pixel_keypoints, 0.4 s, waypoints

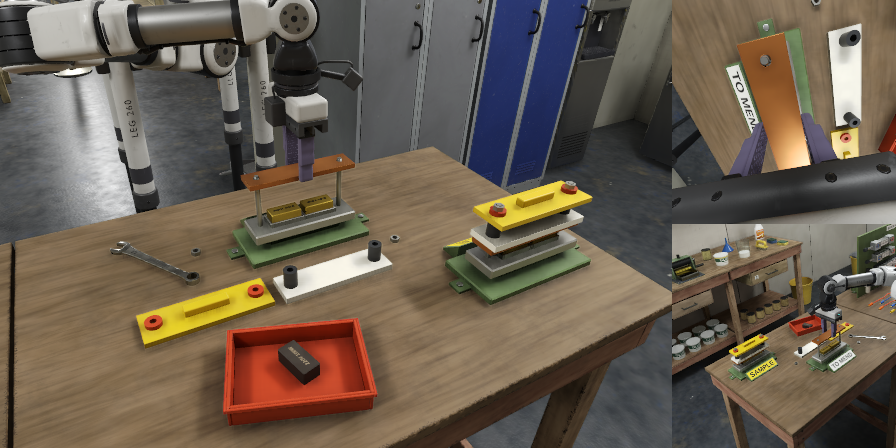R -58 -90 780, -1 84 54, 47 48 -74, 41. Base. Camera 1343, 1 -84 -55

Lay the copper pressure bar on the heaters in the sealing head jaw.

R460304503455407499469427507 B499500500
